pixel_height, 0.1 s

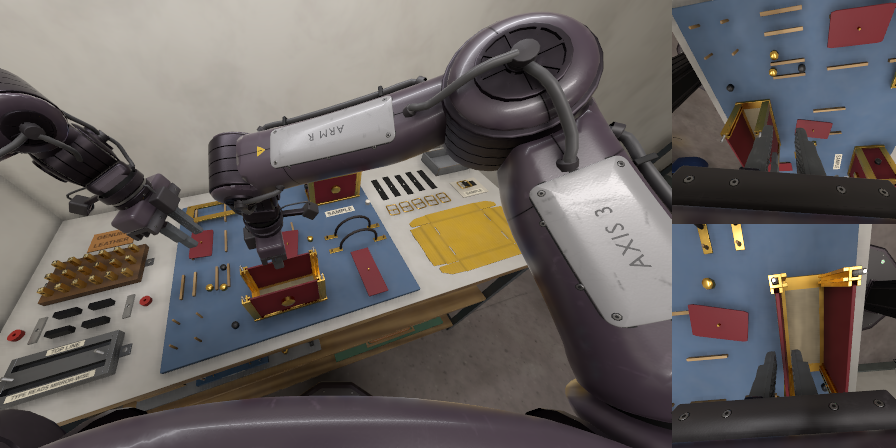R -132 462 281, -1 100 0, 30 0 -95, 17. L -295 387 291, 34 94 3, -8 0 100, 25. Base. Head 0 50. Camera 588, 0 77 64, 100 0 0

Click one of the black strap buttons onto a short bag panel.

R279251157500500501500 L197252175500501502500 B500500500
